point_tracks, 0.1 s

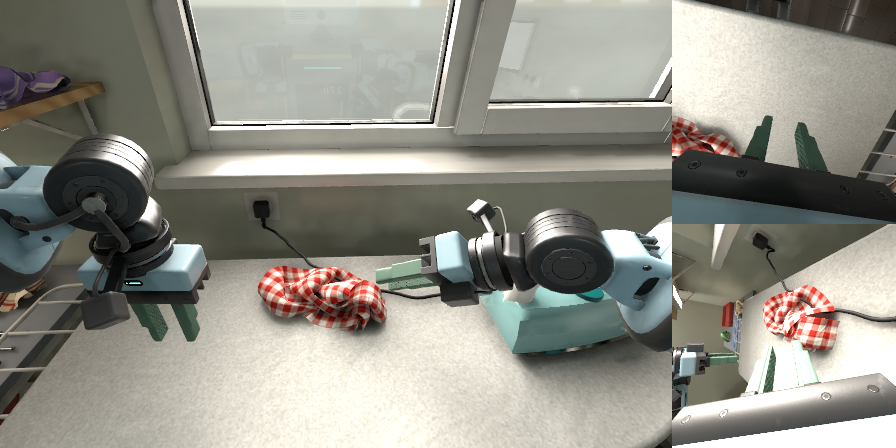R 80 81 442, -77 26 59, 64 41 65, 24. L -205 134 388, 0 83 56, -100 -1 1, 31. Base. Head 0 34. Camera 1301, 0 -83 -56
0: (475.4, 263.5, 0.371)
1: (381.6, 273.9, 0.427)
2: (397.4, 282.6, 0.456)
10: (140.5, 256.2, 0.321)
11: (154.2, 328.1, 0.388)
12: (194.1, 328.4, 0.388)
base: (0.000, 0.000, 0.000)
head: (-0.002, 0.600)

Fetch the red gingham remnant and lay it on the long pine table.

0: (456.8, 266.8, 0.387)
1: (368.8, 276.0, 0.444)
2: (384.9, 284.4, 0.472)
10: (140.5, 256.2, 0.321)
11: (154.1, 328.2, 0.388)
12: (194.1, 328.5, 0.388)
head: (-0.004, 0.600)
